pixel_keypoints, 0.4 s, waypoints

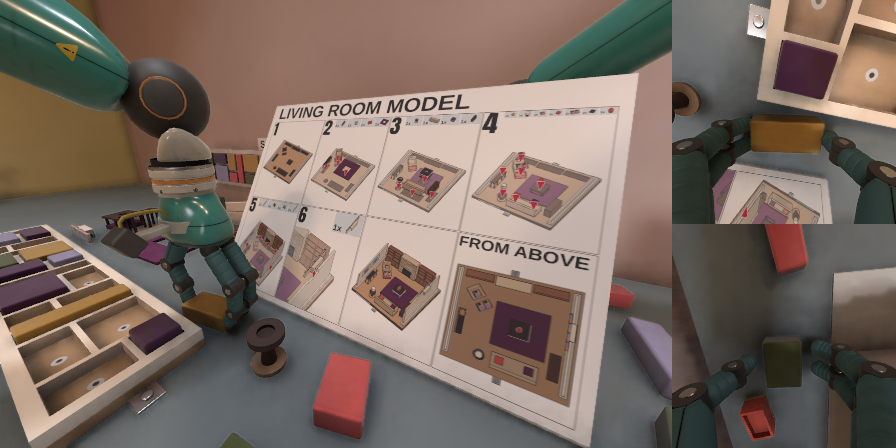R 263 54 424, 1 94 34, -55 29 -79, 55, tips 0 -36 145, 12 35 147, -12 35 147. L -162 102 313, 0 94 34, -93 -13 35, 68, tips 0 46 145, 12 -39 146, -12 -39 146. Base. Camera 228, 0 -94 -33

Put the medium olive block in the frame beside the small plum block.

R660452507646537511643565502t500500500i500501500m500500500 L356485500357605492397624509t500483498i500514498m500514498 B500500500
